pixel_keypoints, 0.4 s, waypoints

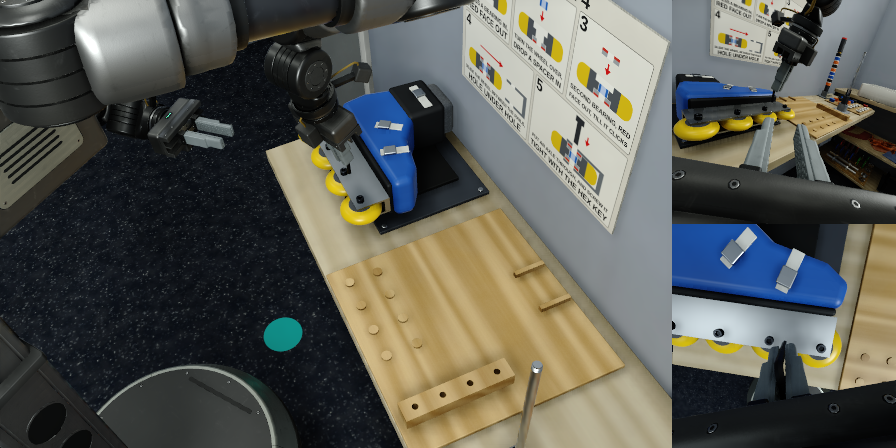R 12 -115 1073, 31 50 81, 66 50 -56, 5. L -203 -156 1145, 91 23 -36, -40 72 -57, 24. Camera 1605, -13 -66 -74

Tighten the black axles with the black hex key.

R481323505500387504509394508 L331351500380380500392356500
